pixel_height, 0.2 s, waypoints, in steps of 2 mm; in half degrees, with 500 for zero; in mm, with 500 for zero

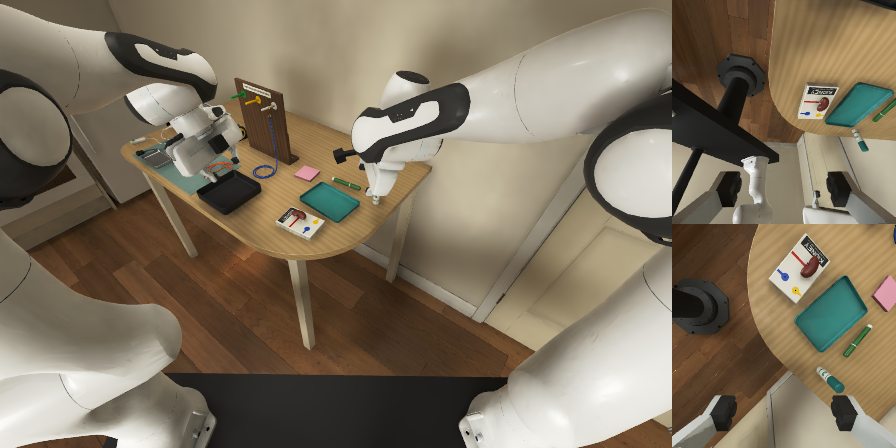R 81 483 650, -25 96 13, -15 -17 98, 80. L -298 463 667, 41 90 -17, 44 -4 90, 72. Camera 1516, 0 71 70, 100 0 0

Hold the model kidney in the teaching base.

R352181507502515511500 L232167521503526476495
